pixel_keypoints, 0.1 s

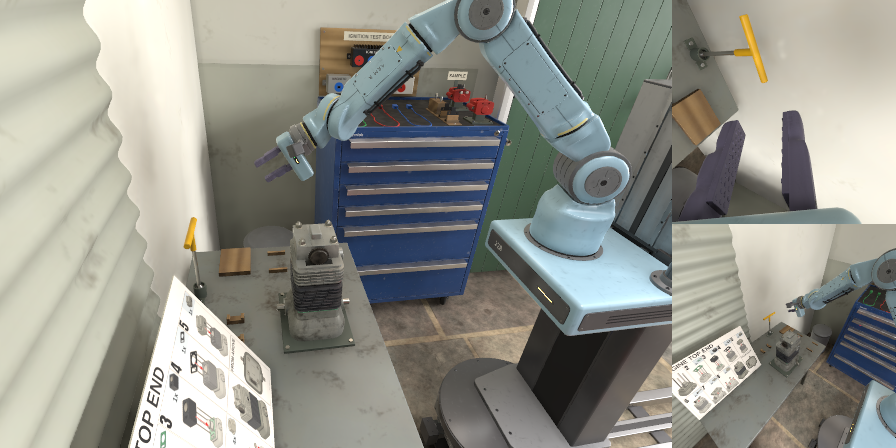R -161 -129 855, -86 51 7, -46 -71 -53, 30. Camera 691, 5 -86 -51

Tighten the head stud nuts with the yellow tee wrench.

done
